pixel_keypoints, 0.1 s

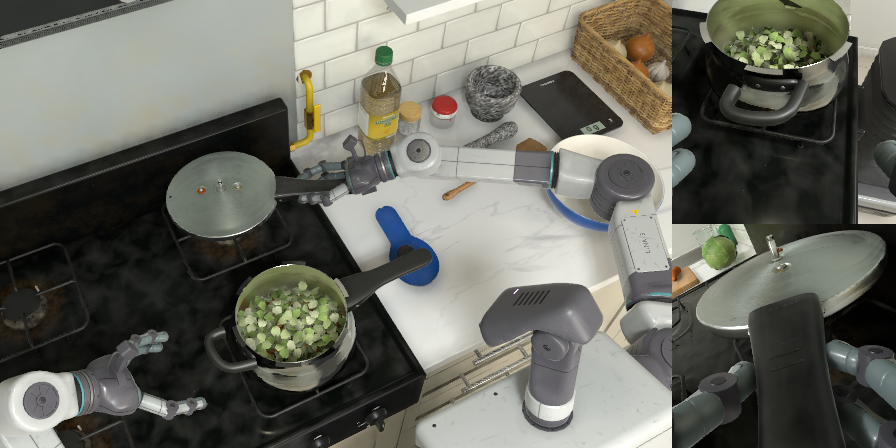R -59 -64 1381, -94 29 17, -4 -59 81, 27, tips 0 -23 145, 12 31 146, -12 12 142. L -246 227 1076, 63 -1 78, 59 65 -47, 108, tips 0 63 146, 12 -62 147, -12 -62 147. Camera 1214, 2 -59 -80

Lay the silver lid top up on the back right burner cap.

R526445509467473515468459507t500525489i500467488m500498499 L272741500362769498320673501t500500500i500500500m500499500
